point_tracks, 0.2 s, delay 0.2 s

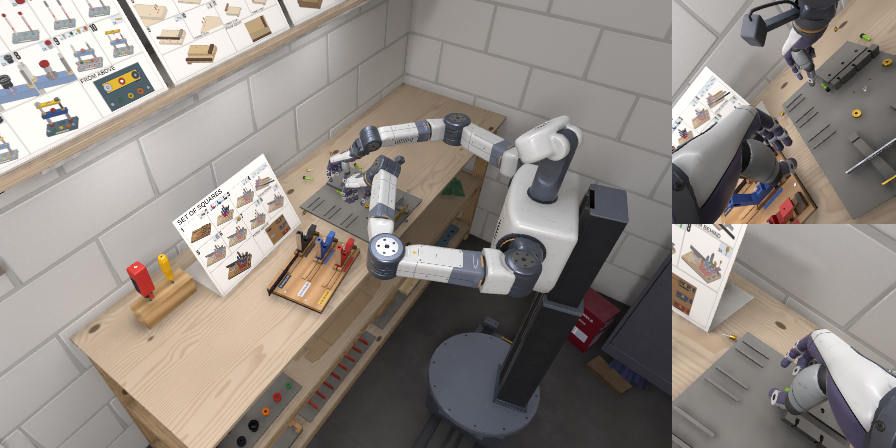R 3 -166 1819, -11 85 51, -89 -31 32, 20, tips 15 22 124, 15 71 125, 6 44 74, -10 40 66, -21 39 59. L 79 -84 1633, -3 72 69, 73 49 -48, 18, tips 15 -31 124, 21 -63 125, 4 -63 125, -13 -64 121, -28 -66 109. Base. Camera 1253, -1 -72 -70
0: (339.4, 150.9, 1.758)
1: (340.5, 181.4, 1.813)
2: (331.1, 178.4, 1.826)
3: (0.015, 0.022, 0.124)
4: (0.015, 0.071, 0.125)
5: (0.006, 0.044, 0.074)
6: (-0.010, 0.040, 0.066)
7: (-0.021, 0.039, 0.059)
10: (360.4, 170.9, 1.550)
11: (362.1, 201.2, 1.624)
12: (353.9, 196.2, 1.642)
13: (0.015, -0.031, 0.124)
14: (0.021, -0.063, 0.125)
15: (0.004, -0.063, 0.125)
16: (-0.013, -0.064, 0.121)
17: (-0.028, -0.066, 0.109)
base: (0.000, 0.000, 0.000)

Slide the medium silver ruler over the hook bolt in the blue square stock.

3: (0.015, 0.021, 0.124)
10: (382.7, 164.3, 1.605)
11: (384.3, 193.8, 1.679)
12: (376.3, 189.0, 1.698)
13: (0.015, -0.030, 0.124)
15: (0.004, -0.064, 0.125)
